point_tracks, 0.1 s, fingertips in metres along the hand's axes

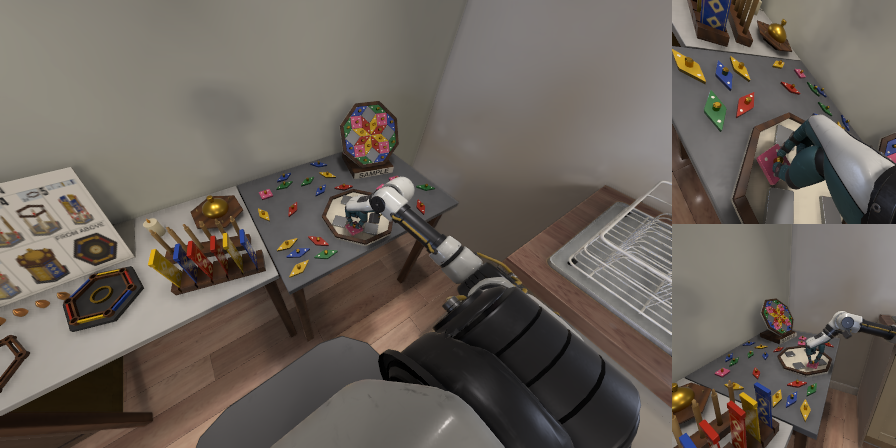R 64 0 791, -4 63 78, -86 -42 30, 2, tips 15 33 124, 17 56 126, 6 45 63, -10 42 56, -22 42 51. Base. Camera 1433, 2 -64 -76
0: (357.3, 198.7, 0.698)
1: (355.9, 224.3, 0.788)
2: (350.5, 221.7, 0.794)
3 thumb: (0.015, 0.033, 0.124)
4 index: (0.017, 0.056, 0.126)
5 middle: (0.006, 0.045, 0.063)
6 ring: (-0.010, 0.042, 0.056)
7 little: (-0.022, 0.042, 0.051)
base: (0.000, 0.000, 0.000)

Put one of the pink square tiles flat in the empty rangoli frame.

0: (356.9, 200.7, 0.705)
1: (355.3, 225.8, 0.794)
2: (350.4, 223.4, 0.800)
3 thumb: (0.017, 0.043, 0.122)
4 index: (0.018, 0.047, 0.123)
5 middle: (0.006, 0.045, 0.062)
6 ring: (-0.010, 0.043, 0.056)
